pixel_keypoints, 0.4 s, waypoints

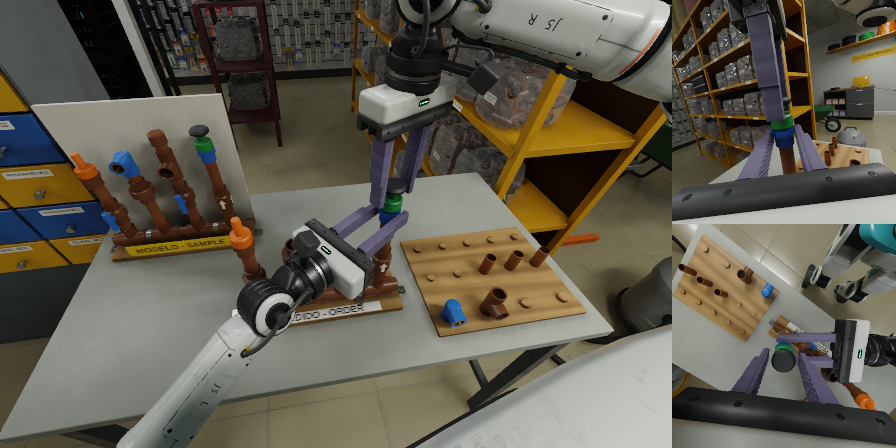R 91 -53 469, 0 71 71, -81 42 -42, 54. L 94 -20 505, 72 -49 49, 70 51 -51, 38. Base. Head -24 45. Camera 607, 0 -71 -71

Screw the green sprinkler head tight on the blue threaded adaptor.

R567345499569439500541464501 L504536499564492504542472494 B500500500 E501500
